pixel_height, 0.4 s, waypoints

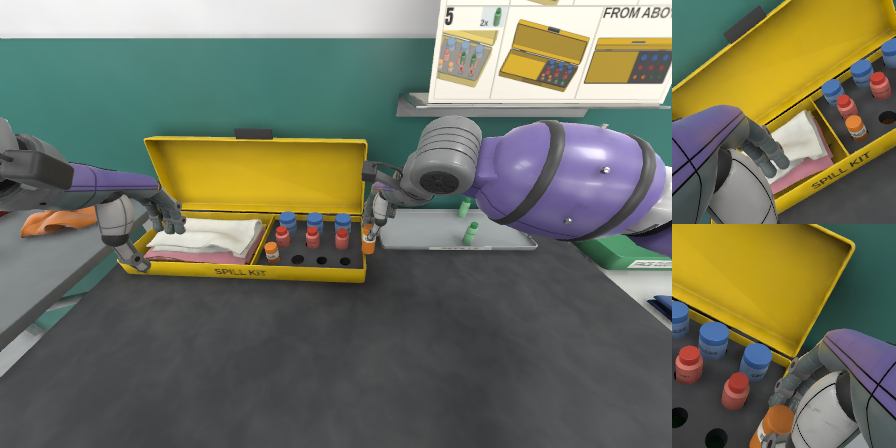R 72 289 357, -22 98 -1, 1 1 100, 20, tips 16 27 124, 24 62 125, 7 62 125, -10 43 56. L -253 220 237, 0 100 0, -1 0 -100, 60, tips 15 -9 124, 21 -84 125, 4 -84 125, -13 -85 121. Base. Head 0 38. Camera 412, 0 62 79, 100 0 0

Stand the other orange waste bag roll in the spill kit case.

R303230116500479500485t501510497i499495498m500494498r500500500 L159242192500500500501t500500500i500500500m500500500r500500500
